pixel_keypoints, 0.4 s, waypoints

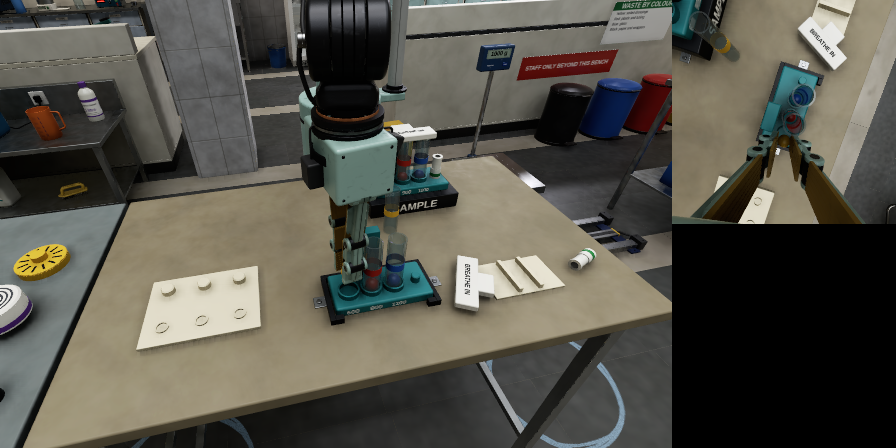R 20 66 590, 2 79 62, 38 56 -73, 23. Base. Camera 1369, -2 -79 -61

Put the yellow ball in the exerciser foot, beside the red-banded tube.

R512481517508556511516577518 B500499500
